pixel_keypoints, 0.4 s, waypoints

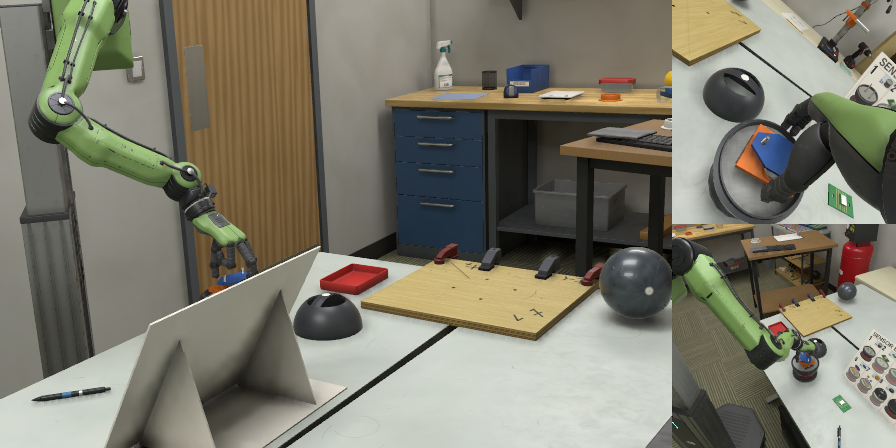R -216 107 1895, 6 97 25, 82 10 -56, 80, tips 15 -1 125, 24 94 125, 6 94 125, -10 40 66. Base. Camera 1446, -5 -97 -25

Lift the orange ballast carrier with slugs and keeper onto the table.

R393507502381584502415593504t500500500i500500500m500501500r500500500 B500500500
